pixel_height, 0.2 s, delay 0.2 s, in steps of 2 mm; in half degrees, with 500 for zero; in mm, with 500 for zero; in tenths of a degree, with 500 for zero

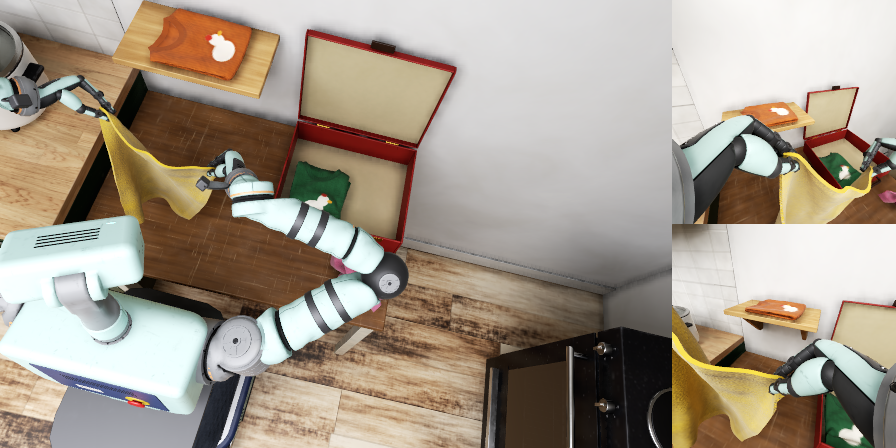R -160 851 466, -64 75 15, 23 0 97, 0, tips 13 34 106, 19 45 106, 2 40 106. L -349 743 519, 70 69 -17, -23 0 -97, 0, tips 13 -32 105, 19 -45 106, 3 -42 105. Base. Camera 2036, 11 92 38, 99 -12 0

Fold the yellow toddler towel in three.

R212169605495500479500t504536481i496476488m503489493 L099120641501500504500t504465481i496524487m501509494 B500500500
